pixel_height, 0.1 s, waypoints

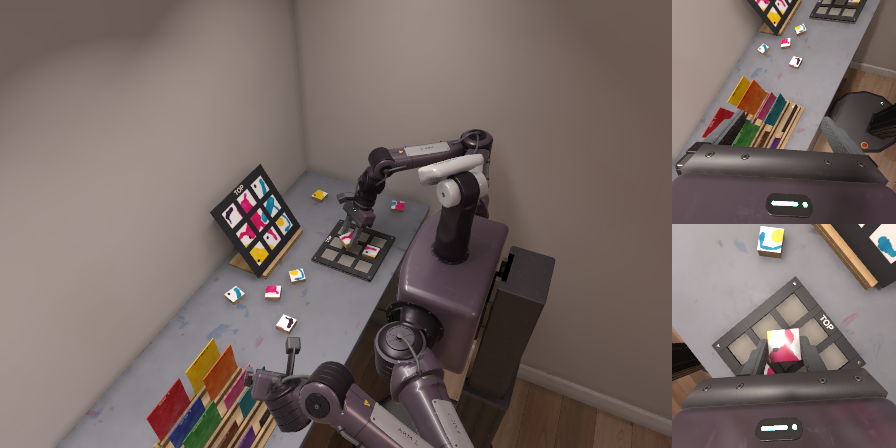R 15 1100 1118, -35 92 -20, -49 0 87, 45. L -140 893 499, -23 73 64, 95 32 -2, 110. Base. Camera 1180, -2 68 73, 100 3 0

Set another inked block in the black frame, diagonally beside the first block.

R347238080500483500491 L278377286500500500500 B500500500
